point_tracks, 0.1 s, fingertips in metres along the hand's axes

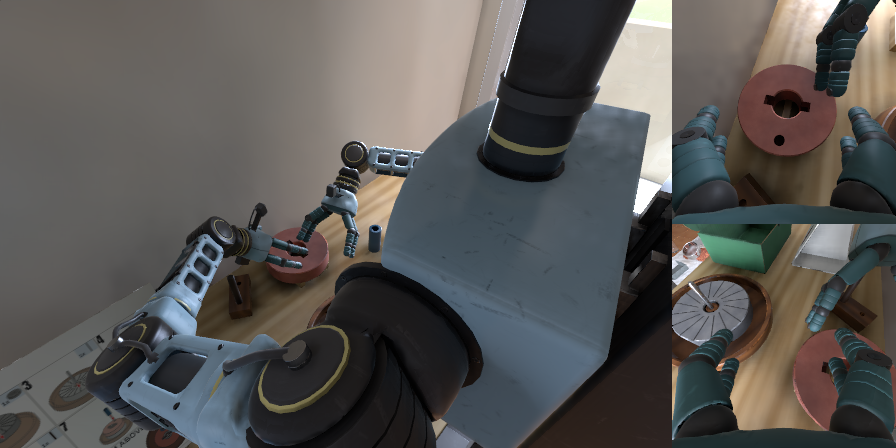R -23 47 839, -33 94 -8, -90 -28 34, 106, tips 19 -61 131, 19 61 131, -19 61 131, -19 -61 131. L -143 54 863, 42 11 90, 83 37 -43, 112, tips 19 73 127, 19 -74 127, -19 -74 127, -19 74 127. Base. Camera 737, -3 -73 -68
0: (341.7, 195.6, 0.849)
1: (349.4, 250.8, 0.817)
2: (302.4, 234.9, 0.860)
3 thumb: (0.019, -0.061, 0.131)
4 index: (0.019, 0.061, 0.131)
5 middle: (-0.019, 0.061, 0.131)
6 ring: (-0.019, -0.061, 0.131)
10: (244.8, 241.8, 0.754)
11: (297.5, 256.0, 0.834)
12: (257.0, 234.9, 0.891)
13 thumb: (0.019, 0.073, 0.127)
14 index: (0.019, -0.074, 0.127)
15 middle: (-0.019, -0.074, 0.127)
16 ring: (-0.019, 0.074, 0.127)
base: (0.000, 0.000, 0.000)

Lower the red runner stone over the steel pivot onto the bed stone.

0: (335.7, 188.7, 0.879)
1: (340.7, 242.5, 0.847)
2: (296.0, 224.6, 0.899)
3 thumb: (0.019, -0.069, 0.130)
4 index: (0.019, 0.069, 0.130)
5 middle: (-0.019, 0.069, 0.130)
6 ring: (-0.019, -0.069, 0.130)
10: (244.7, 241.8, 0.755)
11: (297.5, 256.0, 0.834)
12: (256.9, 234.9, 0.891)
15 middle: (-0.019, -0.074, 0.126)
